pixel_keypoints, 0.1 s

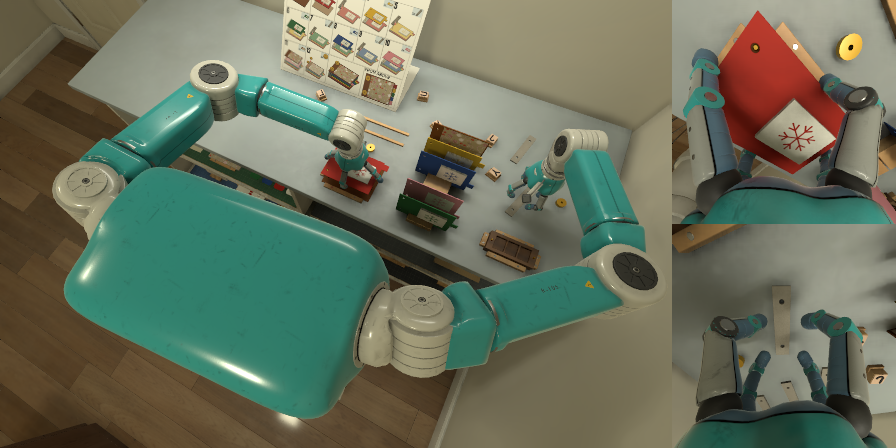R 493 -77 846, 6 35 93, 2 -94 35, 52, tips 0 -33 123, 33 0 123, 0 33 123, -33 0 123. L 49 -153 911, 11 22 97, 45 -88 14, 93, tips 0 55 123, 83 0 118, 0 -52 123, -82 0 119. Base. Camera 845, -6 -34 -94

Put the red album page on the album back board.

R714419500691475498685434502t500500500i500500500m500500500r500500500 L514390504524395502508440505t500493500i497500502m500508500r500500500
